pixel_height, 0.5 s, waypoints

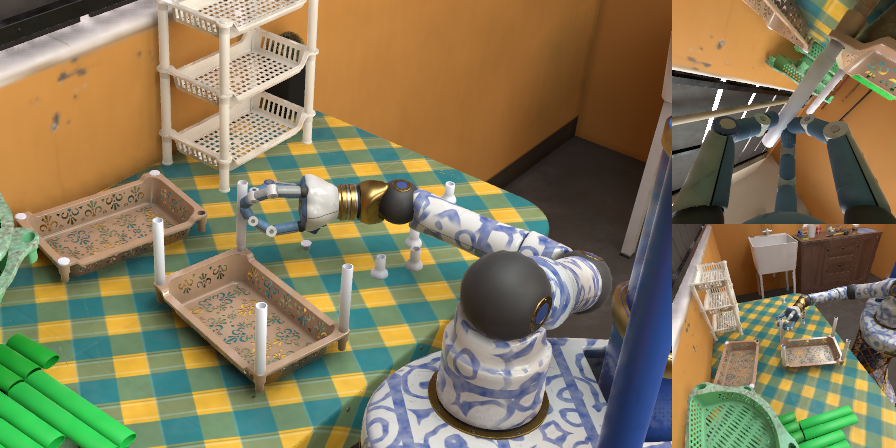R -91 975 1521, -99 -1 -11, 11 1 -99, 8, tips 0 -15 144, 5 10 142, -5 9 142. Camera 1119, 3 55 83, 100 -6 0

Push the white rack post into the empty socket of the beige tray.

R245206138500500498506t500525484i479482481m521482481
